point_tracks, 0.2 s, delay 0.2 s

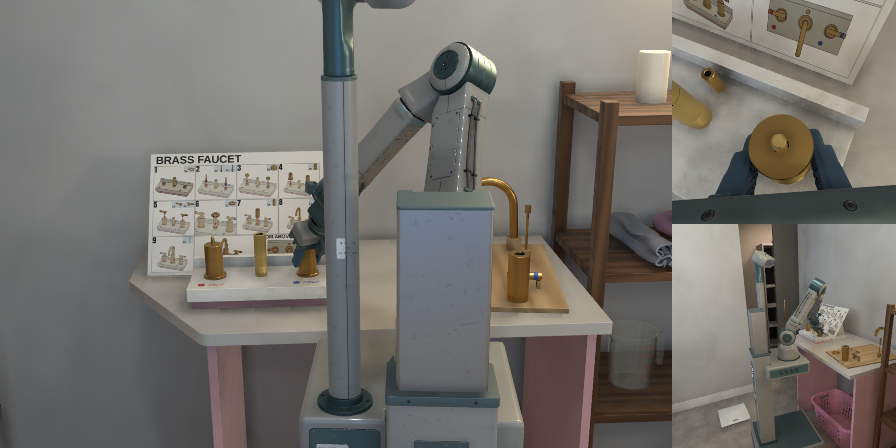R -65 77 1869, -29 60 74, 86 -17 47, 39. Base. Camera 706, -2 -96 -29
0: (320.8, 225.2, 1.779)
1: (293.5, 260.3, 1.855)
2: (317.2, 255.4, 1.883)
base: (0.000, 0.000, 0.000)

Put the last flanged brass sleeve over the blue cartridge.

0: (320.6, 225.0, 1.780)
1: (291.0, 261.0, 1.852)
2: (319.4, 254.7, 1.886)
